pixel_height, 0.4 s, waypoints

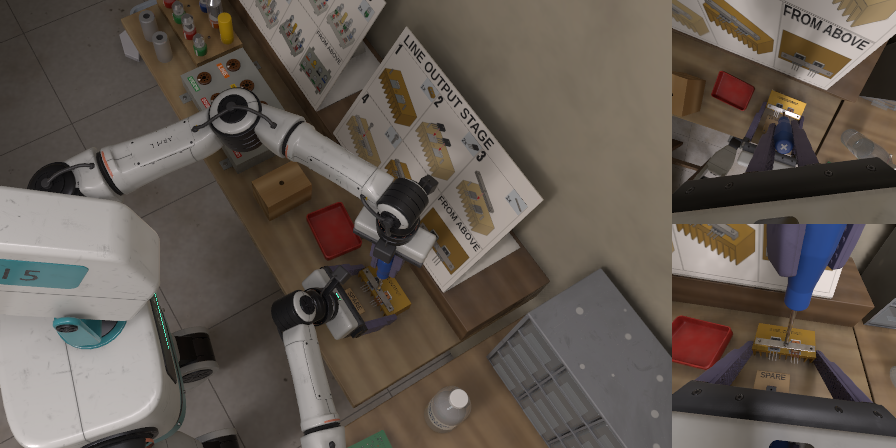R 132 1387 469, 60 71 37, 52 0 -86, 112. L 142 1232 474, 0 100 0, 87 0 -49, 27. Base. Camera 1415, 4 91 41, 100 -4 0

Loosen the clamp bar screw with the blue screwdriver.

R372294028500500500490 L385264185499418500473 B500500500
